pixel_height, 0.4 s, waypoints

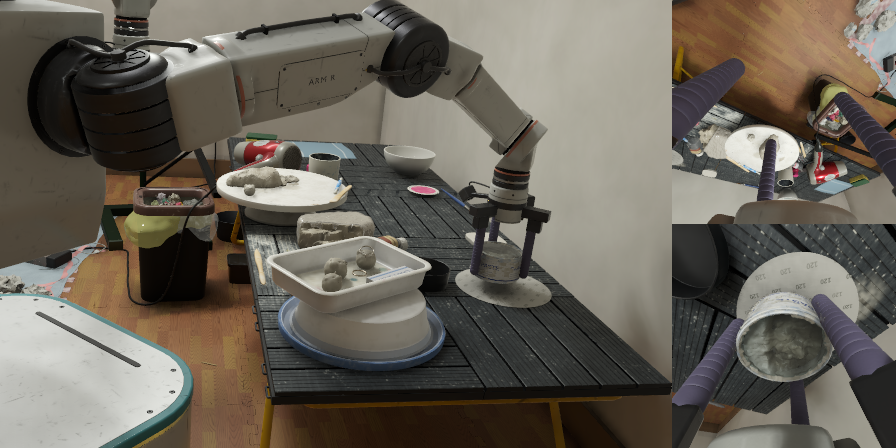R 344 484 1240, 0 100 0, -1 0 100, 87. L -377 298 1403, 0 100 0, -82 0 57, 116. Camera 529, 3 33 94, 100 -9 0

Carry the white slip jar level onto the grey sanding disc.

R497271034500500500495 L130115231500500500500
